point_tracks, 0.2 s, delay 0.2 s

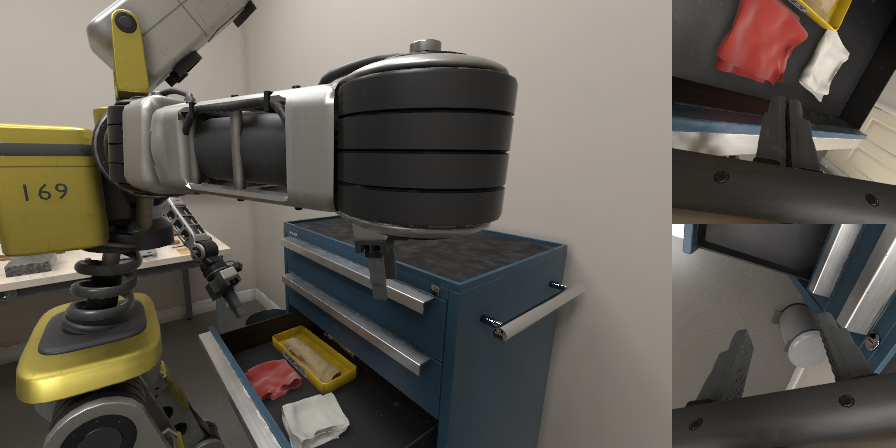R 80 93 516, 13 94 30, 38 -33 86, 56. L -273 252 903, 55 82 -17, 61 -53 -60, 1. Base. Camera 614, 0 -98 -20
0: (377.4, 209.2, 0.479)
1: (378.2, 292.4, 0.483)
2: (389.8, 269.4, 0.549)
10: (218.2, 275.9, 0.923)
11: (240.3, 310.5, 0.896)
12: (237.1, 313.2, 0.909)
base: (0.000, 0.000, 0.000)

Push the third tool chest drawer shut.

10: (209.0, 277.0, 0.914)
11: (233.6, 310.3, 0.891)
12: (230.5, 313.2, 0.902)
